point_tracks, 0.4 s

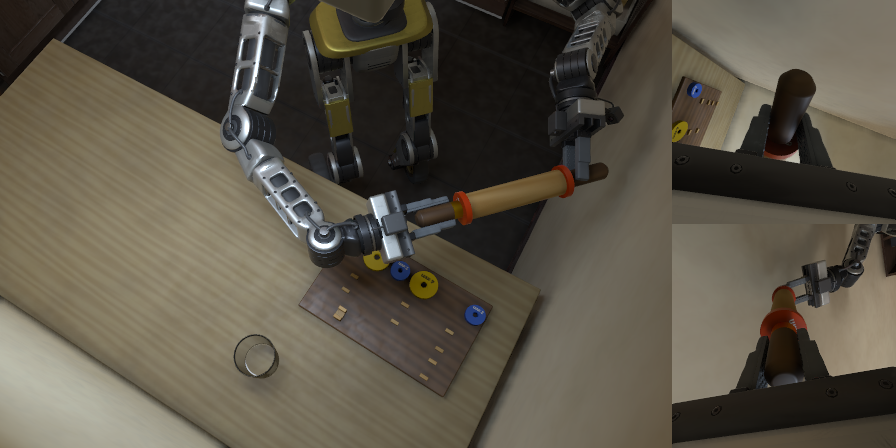R 183 -18 926, 96 -26 11, -27 -95 16, 30. L 420 -83 953, -9 97 -21, 7 -21 -98, 30. Base. Camera 1139, -4 -35 -94
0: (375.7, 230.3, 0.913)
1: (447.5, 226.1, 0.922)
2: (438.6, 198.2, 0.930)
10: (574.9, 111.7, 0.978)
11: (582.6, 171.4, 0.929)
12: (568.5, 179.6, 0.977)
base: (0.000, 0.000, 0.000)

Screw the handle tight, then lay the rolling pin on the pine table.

0: (375.5, 229.9, 0.913)
1: (443.1, 222.6, 0.940)
2: (442.6, 200.6, 0.911)
10: (575.0, 111.4, 0.978)
11: (578.4, 173.4, 0.942)
12: (572.6, 176.8, 0.962)
